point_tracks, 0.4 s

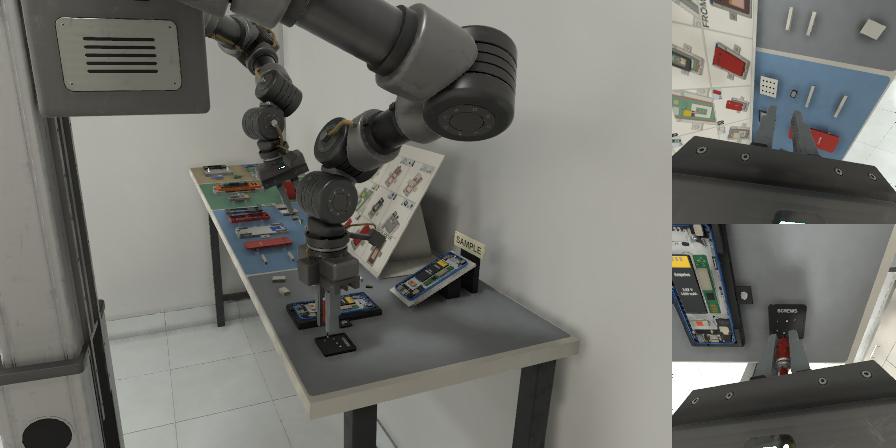R -13 158 811, 0 96 29, 56 24 -79, 15. L -94 -44 1178, 32 85 41, -90 41 -14, 22. Base. Camera 430, 0 -96 -29
0: (326.2, 250.8, 0.776)
1: (321.1, 315.9, 0.825)
2: (332.8, 324.2, 0.797)
10: (276.9, 158.8, 1.129)
11: (287.3, 208.2, 1.175)
12: (303.5, 201.1, 1.181)
base: (0.000, 0.000, 0.000)

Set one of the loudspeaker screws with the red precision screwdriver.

0: (320.1, 229.9, 0.852)
1: (317.9, 292.0, 0.894)
2: (324.0, 296.0, 0.878)
10: (276.8, 158.8, 1.129)
11: (287.2, 208.2, 1.175)
12: (303.4, 201.0, 1.182)
